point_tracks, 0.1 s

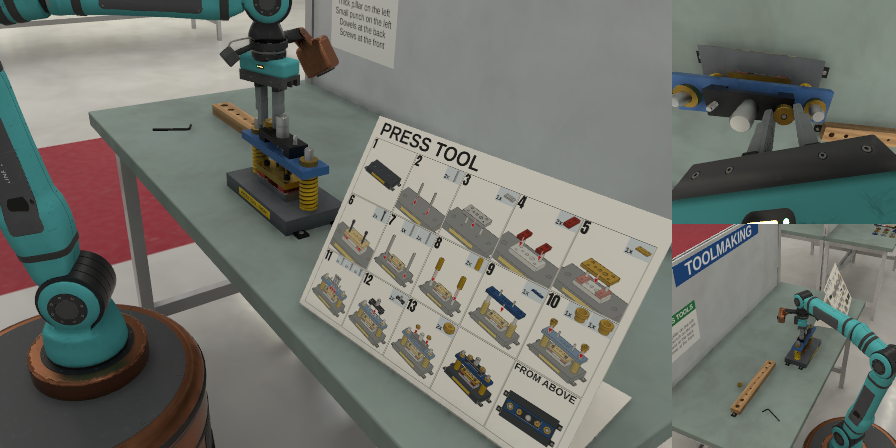R -127 -202 1182, -3 88 48, -80 -31 51, 27. Base. Camera 1418, 3 -88 -48
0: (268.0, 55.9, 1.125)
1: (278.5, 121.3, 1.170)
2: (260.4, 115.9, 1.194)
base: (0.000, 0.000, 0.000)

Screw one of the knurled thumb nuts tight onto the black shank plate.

0: (268.2, 55.9, 1.125)
1: (271.4, 121.5, 1.168)
2: (267.7, 115.7, 1.197)
